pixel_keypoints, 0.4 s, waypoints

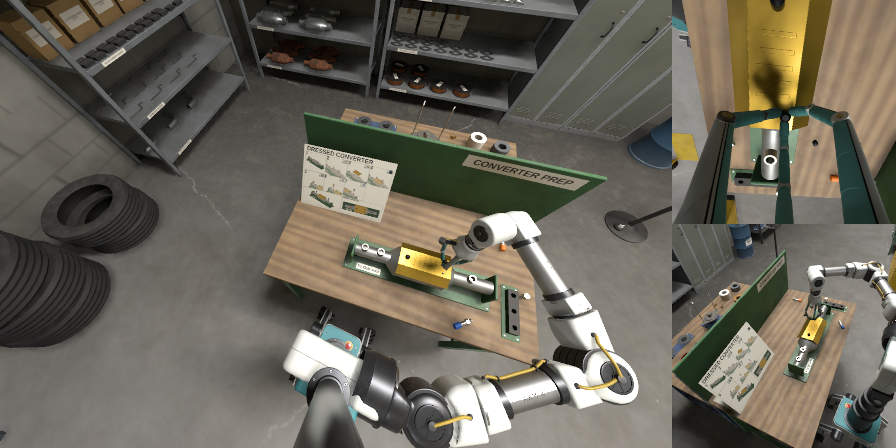R 422 149 865, 0 45 89, 68 -65 33, 12, tips 0 -10 199, 12 7 199, -11 7 199. Base. Camera 993, -1 -46 -89

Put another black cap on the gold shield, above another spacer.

R623540503604562501610550505t500497500i503501500m499501500 B500500500
